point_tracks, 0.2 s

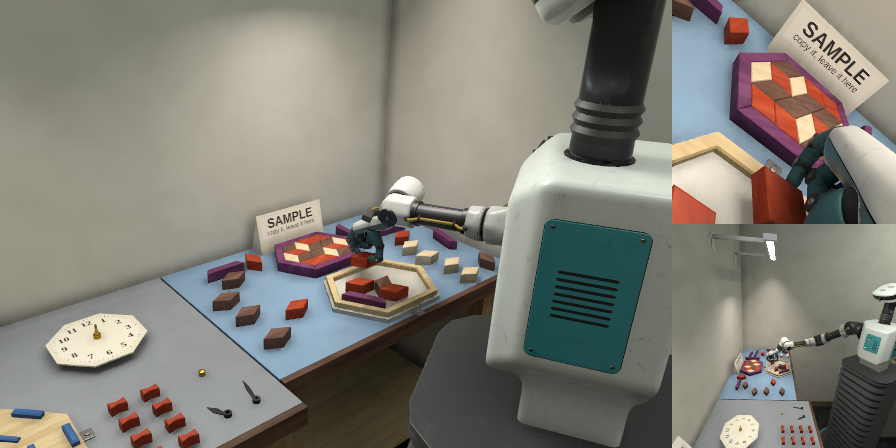R 72 87 1479, -2 92 39, -68 -30 67, 19, tips 17 23 106, 17 69 108, 6 45 63, -10 42 56, -22 41 51. Base. Camera 730, 2 -92 -39
0: (365.9, 213.5, 1.432)
1: (369.5, 260.8, 1.466)
2: (358.4, 255.5, 1.492)
3: (0.017, 0.023, 0.106)
4: (0.017, 0.069, 0.108)
5: (0.006, 0.045, 0.063)
6: (-0.010, 0.042, 0.056)
7: (-0.022, 0.041, 0.051)
base: (0.000, 0.000, 0.000)

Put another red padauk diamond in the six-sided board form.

0: (370.7, 214.9, 1.440)
1: (372.0, 261.0, 1.479)
2: (365.4, 257.6, 1.496)
3: (0.016, 0.028, 0.104)
4: (0.018, 0.062, 0.105)
5: (0.007, 0.045, 0.063)
7: (-0.021, 0.041, 0.051)
base: (0.000, 0.000, -0.001)
